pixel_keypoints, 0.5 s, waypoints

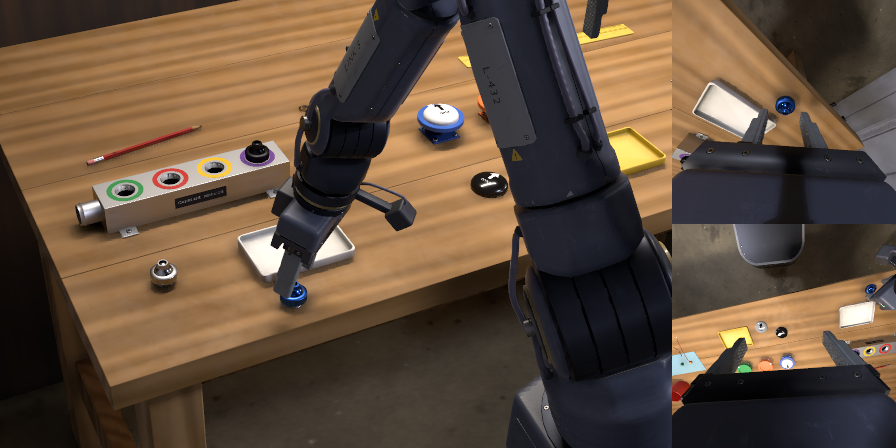R 228 -210 1231, -2 79 61, -94 19 -27, 110. L -46 54 1280, -26 69 67, -41 55 -73, 46. Camera 876, 2 -79 -61

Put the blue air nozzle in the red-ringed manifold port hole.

R720101500757202500652227500 L485489514446622514471572513
